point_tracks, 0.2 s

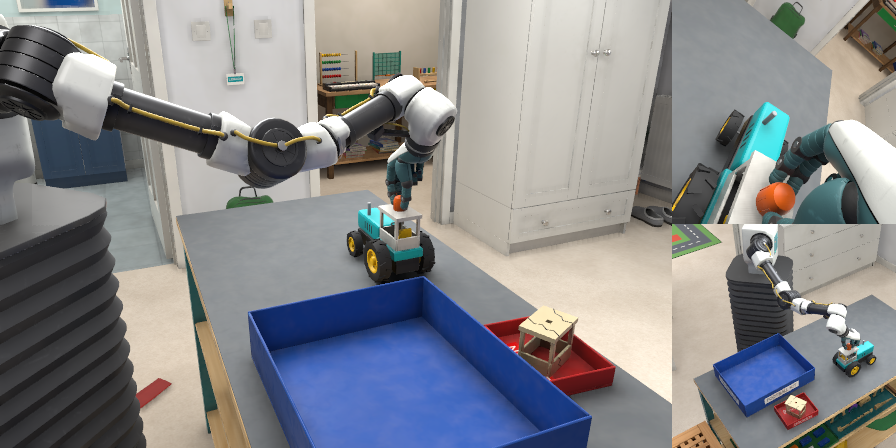R 135 -48 1174, 2 93 36, -26 -34 90, 20, tips 15 30 124, 24 66 125, 6 64 124, -10 40 64, -21 39 57. Base. Camera 561, -2 -93 -37
0: (401.0, 142.9, 1.131)
1: (403.5, 202.7, 1.156)
2: (396.6, 196.9, 1.192)
3: (0.015, 0.030, 0.124)
4: (0.024, 0.066, 0.125)
5: (0.006, 0.064, 0.124)
6: (-0.010, 0.040, 0.064)
7: (-0.021, 0.039, 0.057)
base: (0.000, 0.000, 0.000)

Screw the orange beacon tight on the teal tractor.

0: (400.5, 143.1, 1.131)
1: (400.1, 201.8, 1.162)
2: (398.4, 198.0, 1.186)
3: (0.017, 0.045, 0.119)
4: (0.023, 0.056, 0.123)
5: (0.006, 0.058, 0.122)
6: (-0.010, 0.040, 0.061)
7: (-0.020, 0.039, 0.056)
